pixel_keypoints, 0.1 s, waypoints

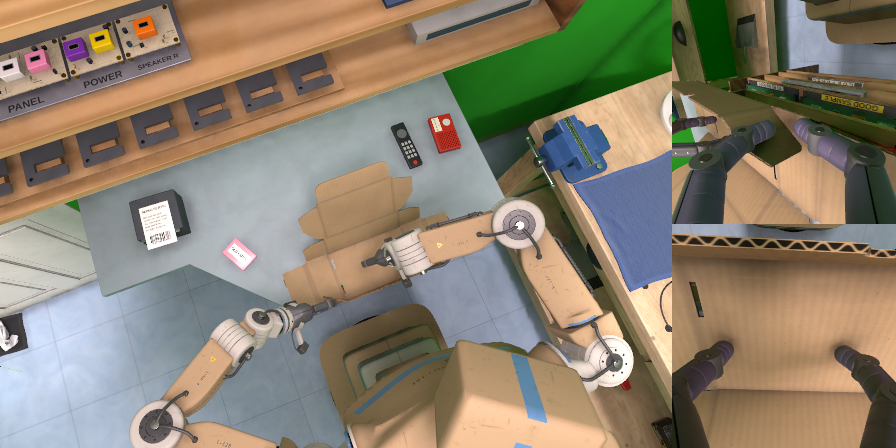R 131 85 1206, -7 11 99, -93 35 -11, 87, tips 0 -52 146, 0 52 147. L -21 211 1157, 65 -7 75, -67 42 62, 15, tips 0 16 146, 0 -15 146. Base. Camera 2087, 1 -25 -97

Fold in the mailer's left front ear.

R556545507564538505532557507t500509501i500485501 L462614509490604510500596506t500500500i500499500 B500499500
